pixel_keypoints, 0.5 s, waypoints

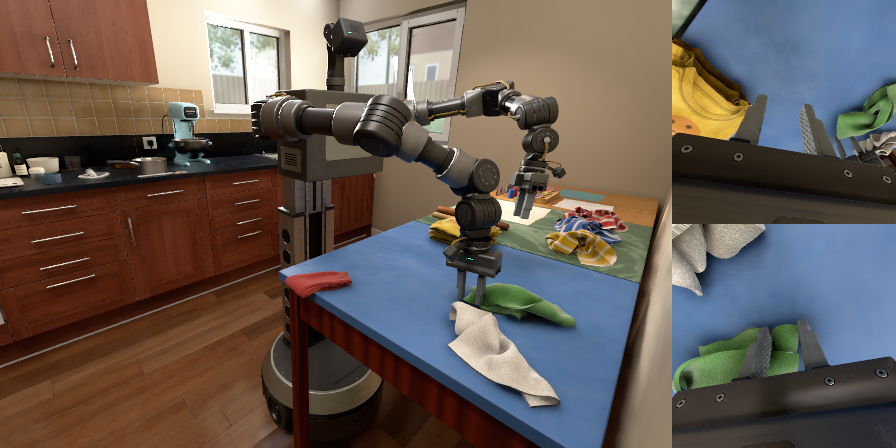R 324 175 759, 4 96 28, -72 -17 67, 31. L 548 -31 928, -13 97 20, -14 18 -97, 39. Base. Camera 1266, 2 -94 -33

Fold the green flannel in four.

R636537501639609509625603492 L693422499687485500679481500 B500500500
